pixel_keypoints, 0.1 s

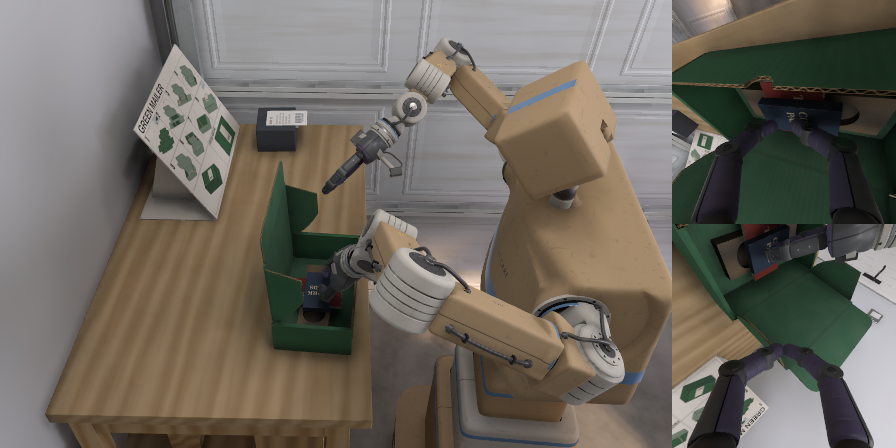R -16 -76 1262, -72 70 -4, -2 -7 -100, 0, tips 0 -8 146, 0 5 146. L -25 119 1268, -39 31 87, -26 87 -42, 13, tips 0 15 146, 0 -15 147. Base. Camera 1825, 1 -74 -67

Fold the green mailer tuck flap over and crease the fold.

R534374481489428481491429476t500503499i500497499 L511564502485599500491572503t500509503i500500500 B500500500
